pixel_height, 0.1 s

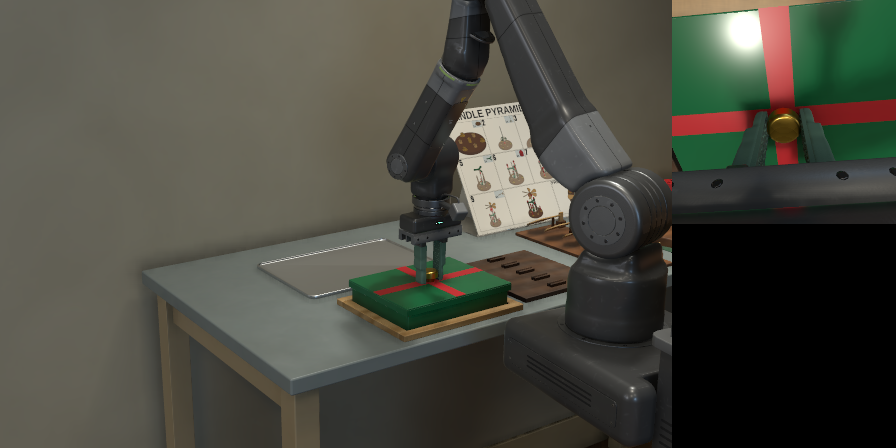R 168 622 1737, 0 100 1, -84 0 -55, 29. Base. Camera 685, 0 29 96, 100 1 0

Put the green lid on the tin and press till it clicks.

R428273065500500500472 B500500500
